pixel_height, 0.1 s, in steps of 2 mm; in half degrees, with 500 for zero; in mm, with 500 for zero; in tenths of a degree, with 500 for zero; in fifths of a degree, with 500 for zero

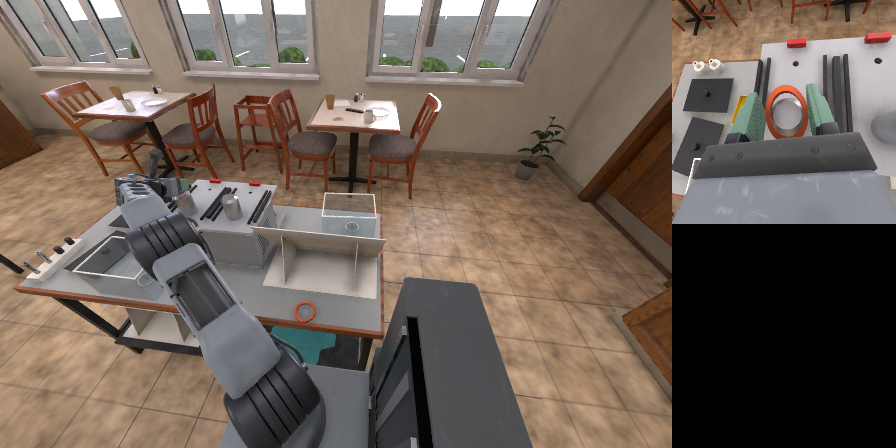R -541 467 696, -3 47 88, 100 -1 3, 51. Base. Head -83 43. Camera 1529, 0 68 73, 100 0 0

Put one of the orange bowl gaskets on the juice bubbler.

R175184528500498501499 B500500500
